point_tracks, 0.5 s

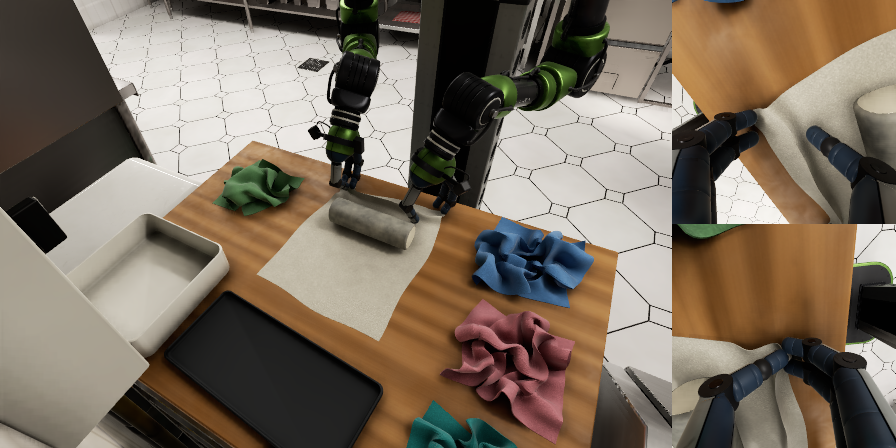R 23 -89 891, 8 68 73, 50 -66 56, 0, tips 0 -4 141, 12 6 144, -12 6 144. L 187 -26 813, 8 69 72, -88 40 -27, 47, tips 0 31 144, 12 -34 146, -12 -32 146. Base. Camera 600, -7 -69 -72
0: (341.8, 138.6, 0.804)
1: (343.2, 186.1, 0.885)
2: (347.6, 180.7, 0.897)
3: (0.000, -0.004, 0.141)
4: (0.012, 0.006, 0.144)
5: (-0.012, 0.006, 0.144)
10: (432.0, 163.8, 0.726)
11: (413.1, 216.9, 0.804)
12: (439.8, 204.2, 0.822)
13: (0.000, 0.031, 0.144)
14: (0.012, -0.034, 0.146)
15: (-0.012, -0.032, 0.146)
base: (0.000, 0.000, 0.000)

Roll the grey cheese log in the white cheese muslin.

0: (341.8, 139.2, 0.804)
1: (343.2, 186.5, 0.887)
2: (347.6, 181.1, 0.898)
3: (0.000, 0.010, 0.132)
4: (0.012, -0.008, 0.137)
5: (-0.012, -0.007, 0.137)
10: (430.8, 166.6, 0.729)
11: (412.0, 219.2, 0.807)
12: (439.3, 206.1, 0.825)
13: (0.000, 0.035, 0.147)
14: (0.012, -0.030, 0.147)
15: (-0.012, -0.031, 0.147)
